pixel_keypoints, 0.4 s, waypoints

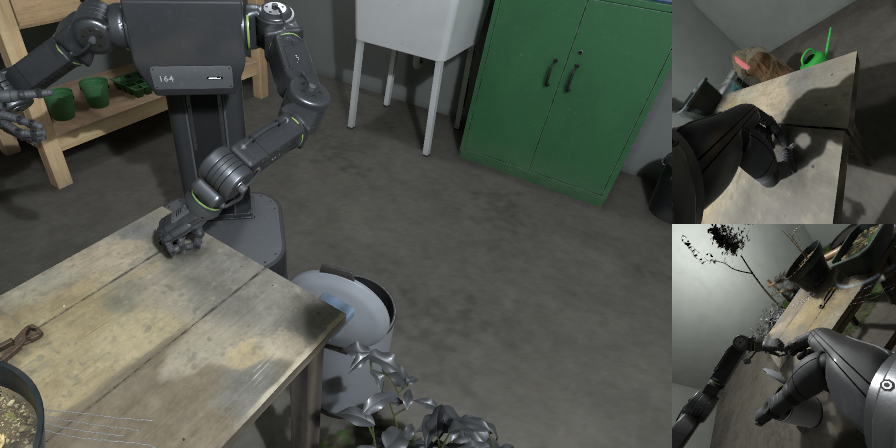R -555 -216 897, 97 -2 25, 16 81 -56, 81, tips 13 -10 103, 18 89 104, 3 90 105, -11 90 102, -24 88 86. L -292 53 901, -4 79 61, 98 -9 18, 0, tips 15 -29 90, 17 -44 92, 5 -37 58, -8 -34 51, -18 -34 46. Camera 1292, 5 -78 -62

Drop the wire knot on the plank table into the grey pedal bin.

R140325500213303500203356500t500500500i500500500r500500500 L337464503354541501342539507t501496498i500502499m500500500r500500500l500500500
